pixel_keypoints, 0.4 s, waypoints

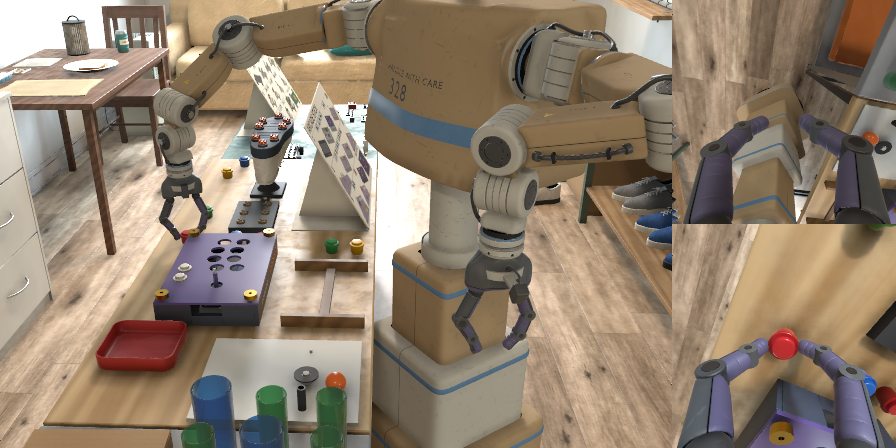R -352 19 1666, 2 90 43, 92 -18 35, 30, tips 0 -24 146, 0 22 147. L 224 168 1009, 2 91 42, -98 9 -15, 32, tips 0 24 146, 0 -24 147. Base. Camera 749, -2 -90 -43

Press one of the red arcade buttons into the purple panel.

R346439499344511501359507497t500510497i500487496 L661564500636676500672670500i500500500 B500500500
